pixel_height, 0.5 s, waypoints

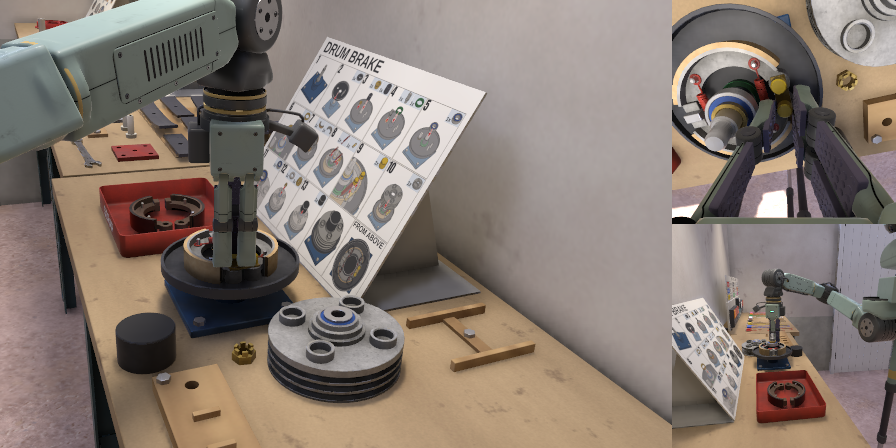R -91 315 670, 0 100 0, 21 0 -98, 15. Base. Camera 410, 3 39 92, 100 -7 0

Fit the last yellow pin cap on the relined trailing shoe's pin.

R235247099 B500500500
